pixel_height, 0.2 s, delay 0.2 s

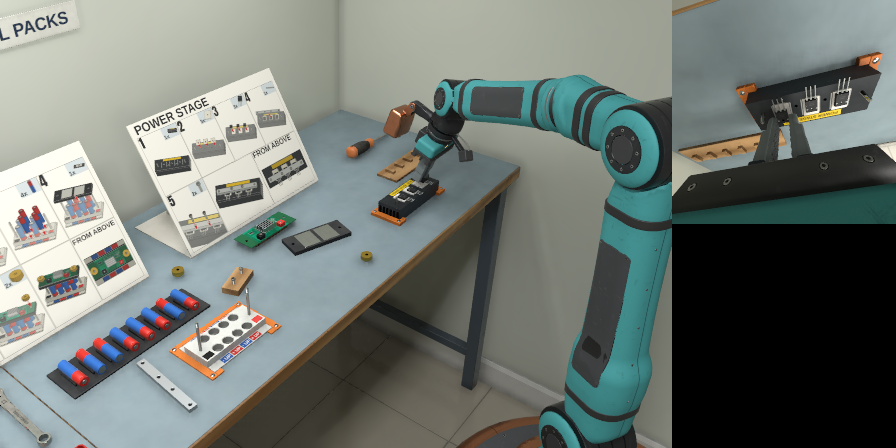R 198 788 1413, -27 94 22, -63 0 -78, 15. Camera 850, 0 55 84, 100 1 0

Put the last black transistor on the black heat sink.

R420176054500500500494
